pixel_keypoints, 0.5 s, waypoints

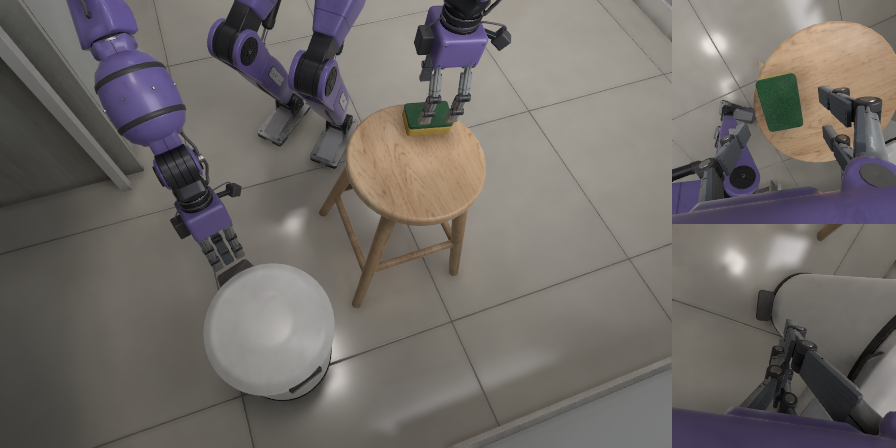R -241 75 901, 18 72 67, 54 50 -67, 0. L 189 -252 796, -5 44 90, 13 89 -43, 98. Camera 1146, 3 -42 -91

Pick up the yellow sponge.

R372492507391547505394555505 L612232505600342505587275505
